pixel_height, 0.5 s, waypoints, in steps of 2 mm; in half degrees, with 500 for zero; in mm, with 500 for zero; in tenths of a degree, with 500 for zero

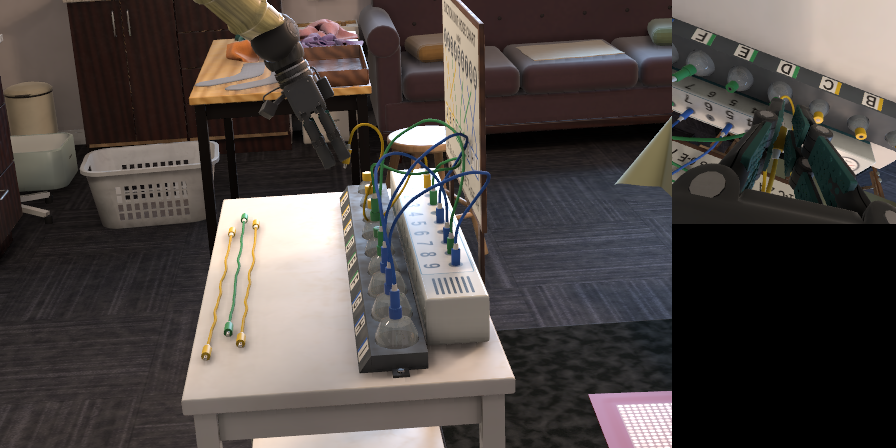R -35 538 1909, 40 91 -11, -3 14 99, 13. Base. Camera 1515, -2 33 94, 100 6 0

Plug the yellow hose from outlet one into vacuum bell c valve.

R353155477514517476494 B500500500
